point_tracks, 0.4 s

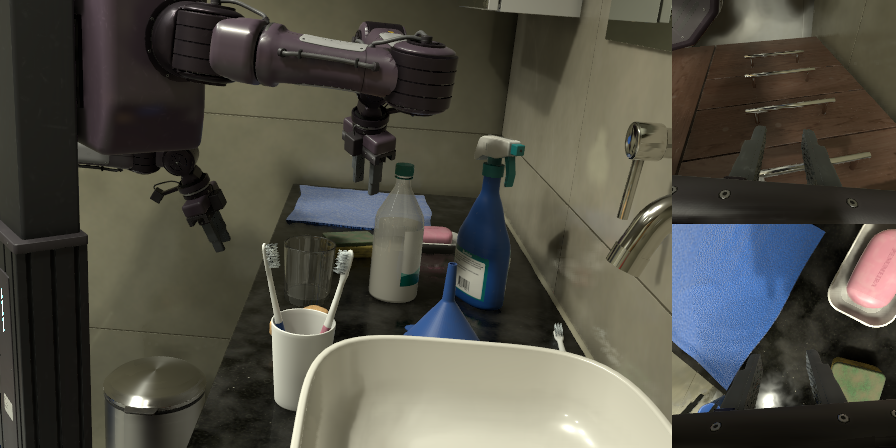R 58 -82 1466, -3 80 59, 54 52 -67, 42. L -248 37 1643, 34 85 40, 15 -48 87, 34. Base. Camera 604, 7 -95 -29
0: (368.6, 126.4, 1.394)
1: (356.0, 173.3, 1.486)
2: (374.1, 188.6, 1.445)
10: (197.6, 192.4, 1.594)
11: (224.2, 234.2, 1.666)
12: (217.0, 246.5, 1.619)
base: (0.000, 0.000, 0.000)

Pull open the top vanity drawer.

0: (368.4, 126.3, 1.394)
1: (355.9, 173.2, 1.486)
2: (373.9, 188.6, 1.445)
10: (204.3, 198.0, 1.610)
11: (239.0, 235.9, 1.674)
12: (227.1, 250.2, 1.634)
